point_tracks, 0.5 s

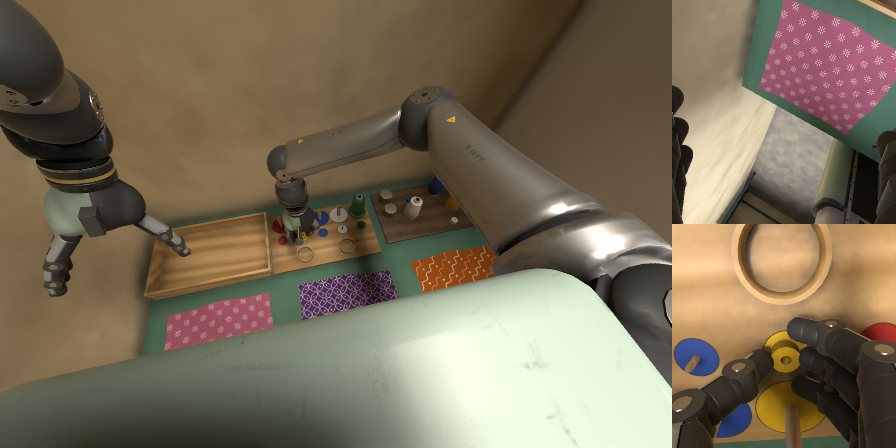R -109 32 742, 0 50 87, -98 18 -11, 16, tips 0 -16 145, 23 11 145, 0 18 147, -23 11 145. L -336 59 361, -22 76 60, 82 -18 54, 126, tips 0 76 145, 23 -74 147, 0 -74 147, -23 -74 147. Base. Head -12 60. Camera 1490, 0 -50 -87
0: (297.0, 213.4, 0.638)
1: (307.6, 231.8, 0.744)
2: (296.8, 233.8, 0.740)
3: (0.000, -0.016, 0.145)
4: (0.023, 0.011, 0.145)
5: (0.000, 0.018, 0.147)
6: (-0.023, 0.011, 0.145)
10: (94.9, 197.6, 0.289)
11: (180.5, 248.5, 0.400)
12: (59.1, 273.5, 0.322)
13: (0.000, 0.076, 0.145)
14: (0.023, -0.074, 0.147)
15: (0.000, -0.074, 0.147)
16: (-0.023, -0.074, 0.147)
base: (0.000, 0.000, 0.000)
head: (-0.209, 1.046)

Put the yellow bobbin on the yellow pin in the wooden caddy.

0: (297.2, 213.8, 0.641)
1: (305.5, 232.5, 0.746)
2: (299.2, 233.6, 0.744)
3: (0.000, -0.010, 0.143)
5: (0.000, 0.008, 0.145)
10: (95.0, 197.5, 0.289)
11: (180.6, 248.5, 0.400)
12: (59.2, 273.4, 0.322)
